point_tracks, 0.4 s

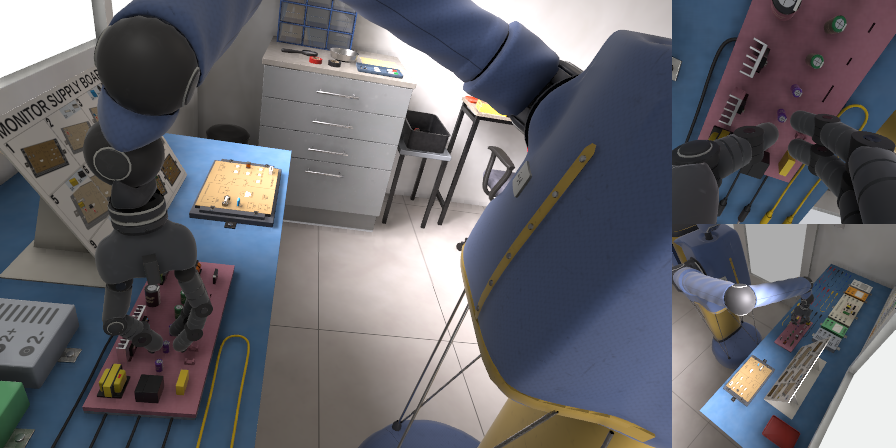R -232 151 580, -4 86 50, 89 -20 41, 10, tips 0 -17 176, 15 15 178, -15 15 178. Camera 531, 17 -83 -53
0: (149.1, 261.6, 0.520)
1: (153.5, 336.9, 0.574)
2: (176.5, 330.2, 0.586)
3: (0.000, -0.017, 0.176)
4: (0.015, 0.015, 0.178)
5: (-0.015, 0.015, 0.178)

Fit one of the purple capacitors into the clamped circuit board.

0: (149.9, 271.1, 0.528)
1: (154.1, 344.5, 0.582)
2: (176.8, 337.8, 0.594)
3: (0.000, -0.016, 0.176)
4: (0.015, 0.016, 0.179)
5: (-0.015, 0.015, 0.179)
